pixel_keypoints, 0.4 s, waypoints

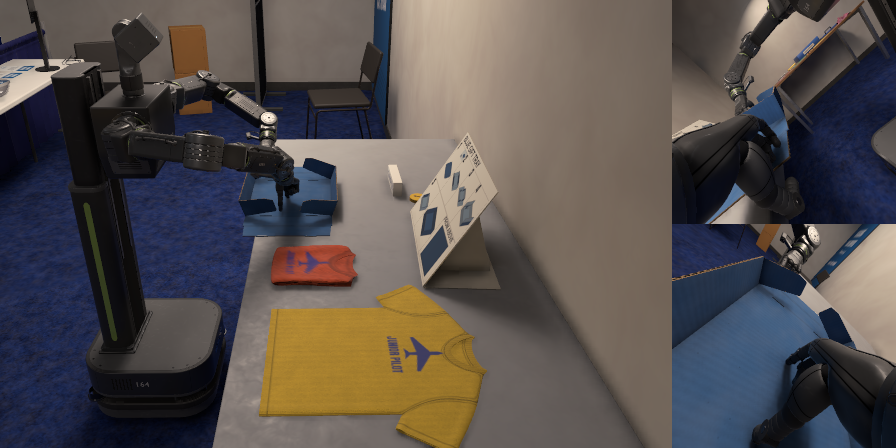R -164 -71 1858, 0 88 47, 15 -46 87, 58, tips 14 -9 102, 13 86 105, 5 37 63, -8 34 56, -18 33 50. L -266 -196 2139, 0 100 10, -3 -10 99, 28, tips 13 -11 91, 13 -67 91, 5 -37 62, -8 -34 56, -18 -33 50. Base. Camera 808, 1 -89 -46

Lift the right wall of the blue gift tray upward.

R446419501445477505450465498t500503501i501489502r500500500l500500499 L427372491428422489426422494t500500500i500500500m500500500r500500500l500500501 B499500500
